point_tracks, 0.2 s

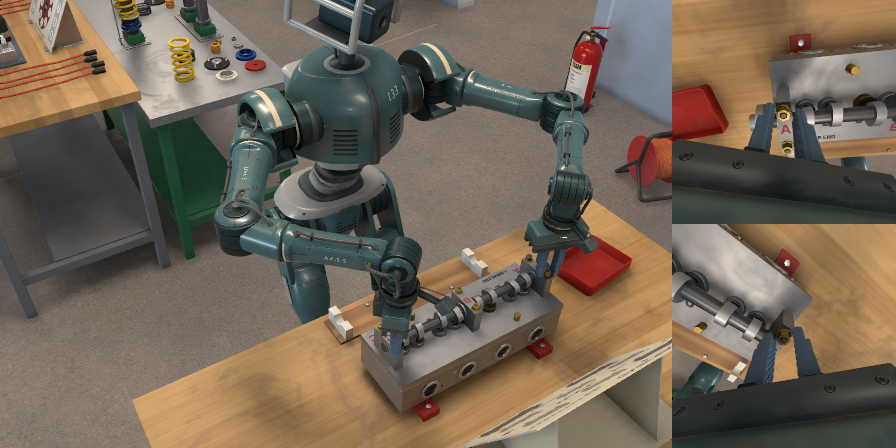R 113 219 1270, 2 77 64, -20 63 -75, 22. L 439 93 1410, 1 77 64, -98 14 -15, 22. Base. Camera 1162, -2 -77 -64
0: (398.4, 295.6, 1.192)
1: (397.2, 332.0, 1.285)
2: (394.3, 349.1, 1.254)
10: (558.0, 223.4, 1.333)
11: (537.1, 269.2, 1.407)
12: (556.1, 266.2, 1.413)
base: (0.000, 0.000, 0.000)

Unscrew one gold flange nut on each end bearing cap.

0: (398.2, 295.3, 1.191)
1: (402.1, 333.1, 1.281)
2: (389.4, 347.1, 1.256)
10: (558.0, 223.5, 1.332)
11: (536.2, 266.0, 1.414)
12: (557.1, 269.5, 1.405)
